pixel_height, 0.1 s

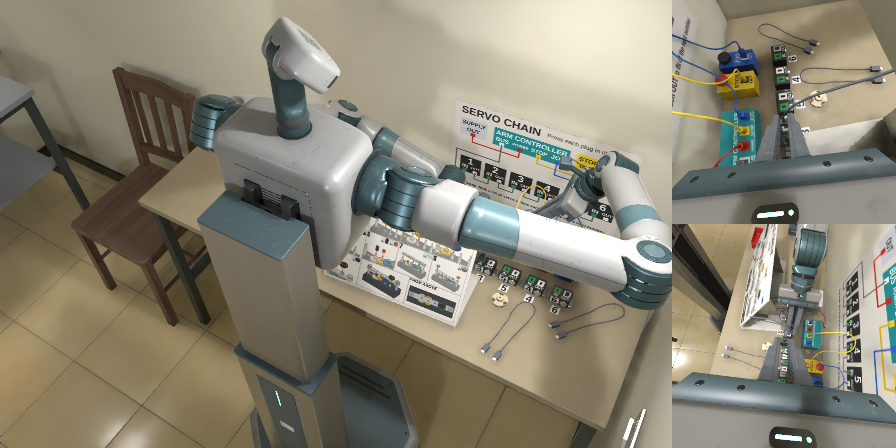R 409 1208 1043, -45 85 28, 53 0 85, 14. L 338 1442 1127, 49 82 -31, -53 -1 -85, 14. Base. Camera 1528, -6 75 66, 100 8 0

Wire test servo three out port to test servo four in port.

R535239254501500502486 L491253074500500500486 B500500500
